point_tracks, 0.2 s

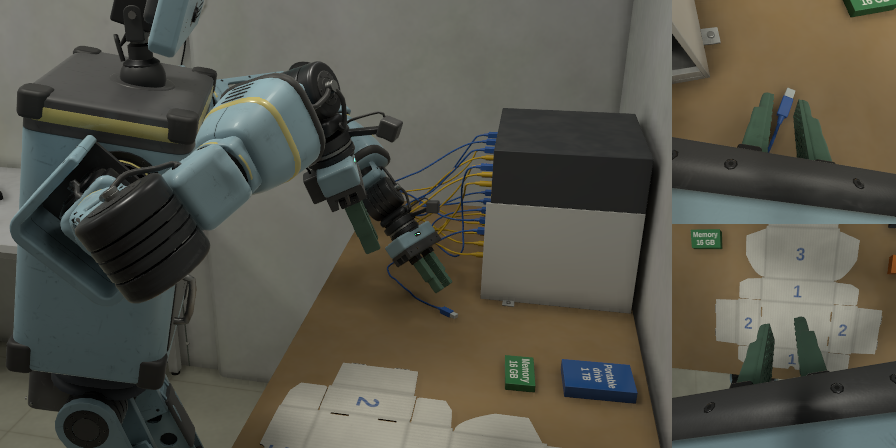R 43 19 1029, 40 84 36, 4 37 -93, 22. L 211 119 1568, 56 82 -14, -63 31 -71, 22. Base. Camera 1632, -2 -92 -39
0: (331.6, 157.5, 0.986)
1: (366.6, 231.1, 1.048)
2: (369.2, 243.5, 1.009)
10: (405.6, 233.2, 1.584)
11: (434.3, 286.0, 1.553)
12: (445.5, 278.4, 1.582)
base: (0.000, 0.000, 0.000)

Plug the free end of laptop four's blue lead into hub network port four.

0: (331.3, 156.9, 0.986)
1: (366.5, 230.5, 1.048)
2: (369.1, 242.8, 1.009)
10: (405.2, 239.1, 1.587)
11: (431.9, 292.7, 1.552)
12: (444.1, 285.3, 1.581)
